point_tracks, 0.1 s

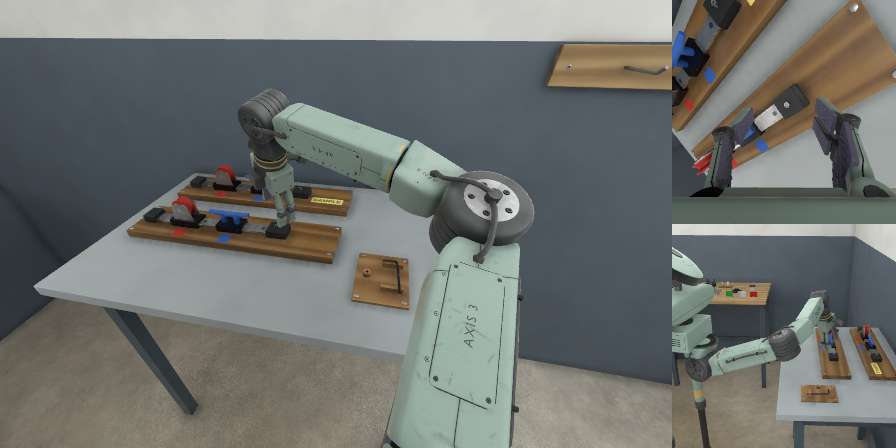R -144 -42 664, -11 57 82, 61 68 -39, 76. Base. Camera 467, 0 -81 -58
0: (271.4, 169.6, 0.566)
1: (265.2, 192.9, 0.683)
2: (286.3, 219.2, 0.645)
base: (0.000, 0.000, 0.000)

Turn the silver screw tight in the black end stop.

0: (273.3, 179.1, 0.527)
1: (263.3, 185.9, 0.647)
2: (286.6, 220.0, 0.632)
